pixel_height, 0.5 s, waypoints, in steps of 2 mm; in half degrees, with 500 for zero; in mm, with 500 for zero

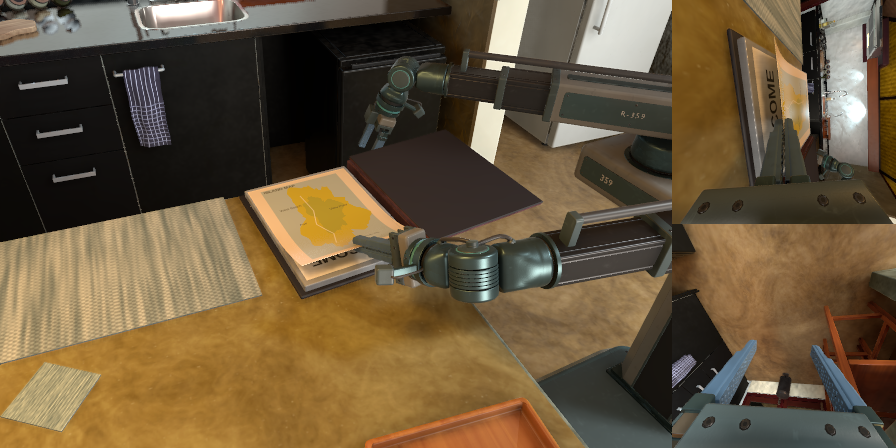R 83 712 1213, -32 94 11, 10 15 -98, 80. L 48 583 698, -58 40 71, -18 -91 37, 2. Camera 1609, 1 61 79, 100 -1 0

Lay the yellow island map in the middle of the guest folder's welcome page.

R364153448500499500500 L360243513500500500512
